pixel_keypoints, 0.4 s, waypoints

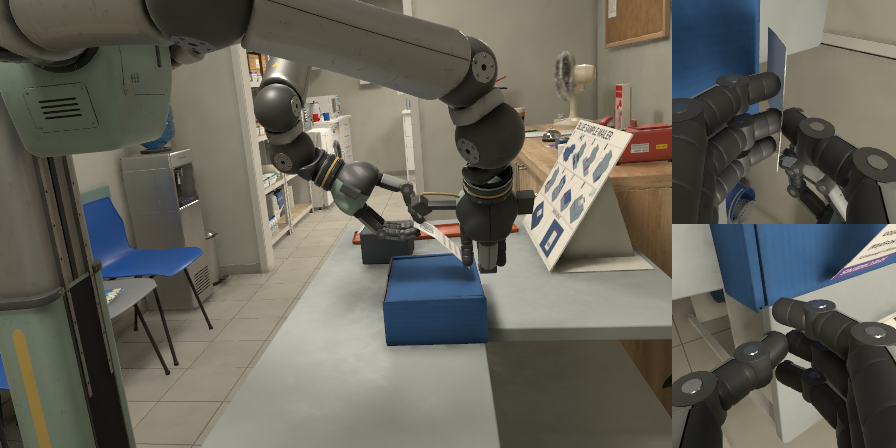R 213 50 818, 17 65 74, 7 -76 65, 0, tips 0 -6 144, 23 3 145, 0 8 147, -23 0 145. L 130 -7 941, 87 49 -1, 46 -84 -28, 0, tips 0 6 143, 23 -11 147, 0 -7 144, -23 -11 147. Base. Camera 393, -10 -97 -22

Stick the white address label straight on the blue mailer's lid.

R634468575t500501499i500502501m500496499r500503501 L515456506580502505574517505t500491495i500501501m500516491r500500500 B500500500
